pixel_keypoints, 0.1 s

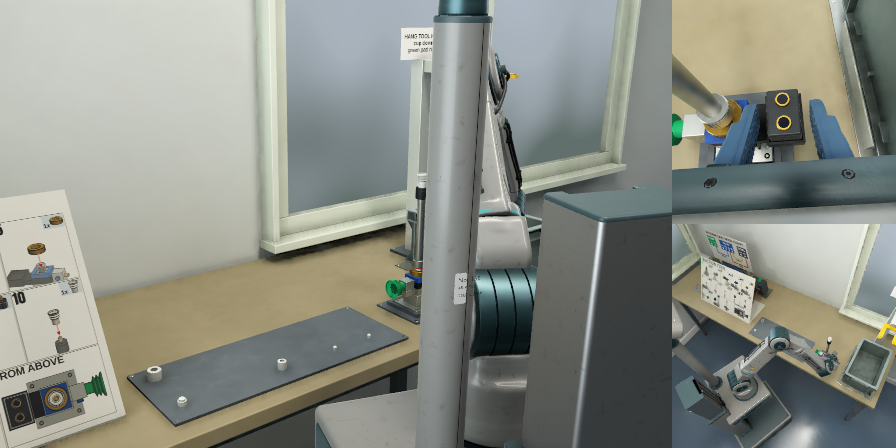R 229 75 1520, -45 48 75, 79 -17 58, 42. Base. Camera 610, 1 -96 -29

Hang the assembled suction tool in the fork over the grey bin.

R643495480597539481620529484 B500500500
